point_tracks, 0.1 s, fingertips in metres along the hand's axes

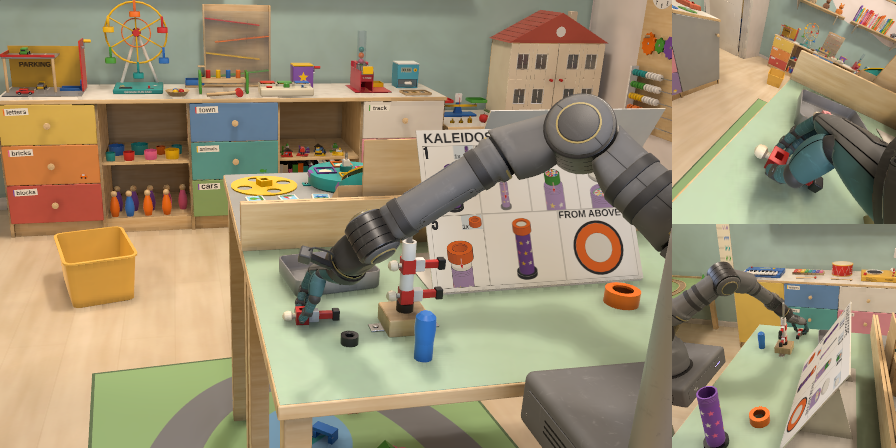R -54 142 1173, -42 88 25, -15 -34 93, 17, tips 13 23 104, 17 52 105, 3 53 105. Base. Camera 547, 3 -94 -34
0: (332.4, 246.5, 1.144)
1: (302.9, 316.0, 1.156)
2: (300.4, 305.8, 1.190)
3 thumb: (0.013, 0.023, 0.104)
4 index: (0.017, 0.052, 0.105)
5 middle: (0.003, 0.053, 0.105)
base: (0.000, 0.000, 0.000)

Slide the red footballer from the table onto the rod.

0: (332.7, 244.6, 1.143)
1: (302.6, 312.0, 1.163)
2: (301.1, 306.0, 1.183)
3 thumb: (0.014, 0.039, 0.099)
4 index: (0.017, 0.042, 0.102)
5 middle: (0.004, 0.047, 0.103)
